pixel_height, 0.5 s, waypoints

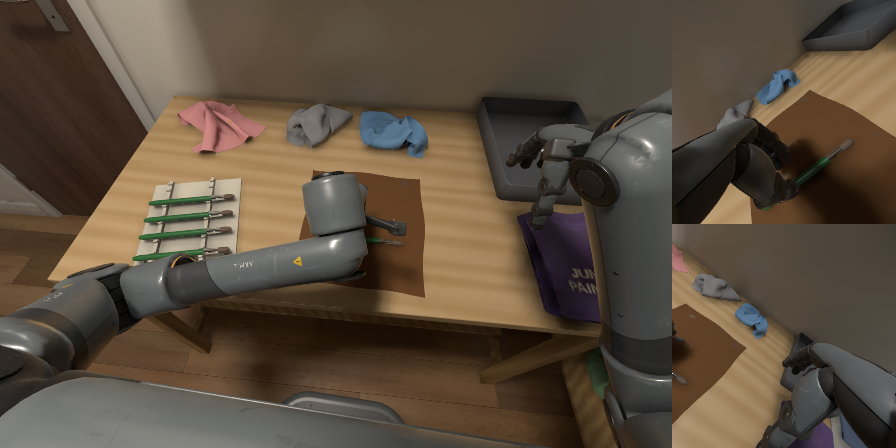R 285 342 304, 0 100 0, 14 0 99, 96, tips 17 -13 122, 29 106 123, 6 107 125, -18 107 121. L 32 499 346, 1 100 0, -17 0 -98, 25, tips 17 -26 124, 25 -68 125, 6 -67 125, -14 -68 121. Base. Head 8 55. Camera 550, 0 82 57, 100 0 0

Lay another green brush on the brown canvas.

R527187208 L258199069501482499503t500501500i500498500m500498500r500498500
